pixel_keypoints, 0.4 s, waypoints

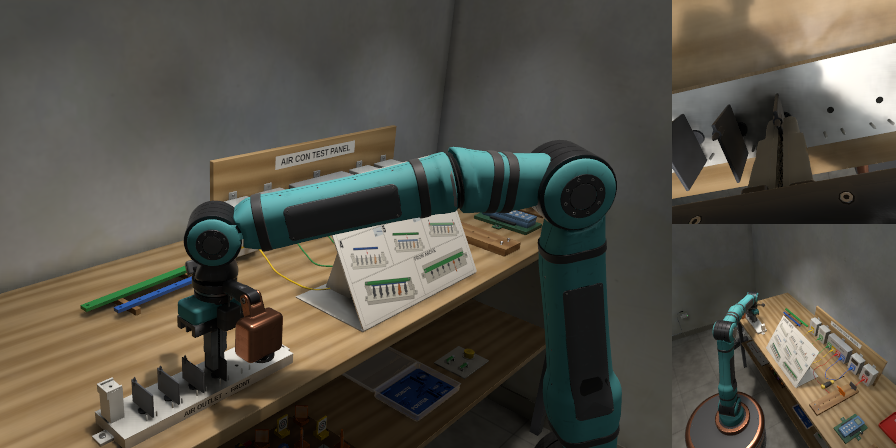R -198 222 1052, -6 93 36, 67 -23 71, 2. Base. Camera 649, 6 -93 -36

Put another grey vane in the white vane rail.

R379603500371706495388694505 B500500500
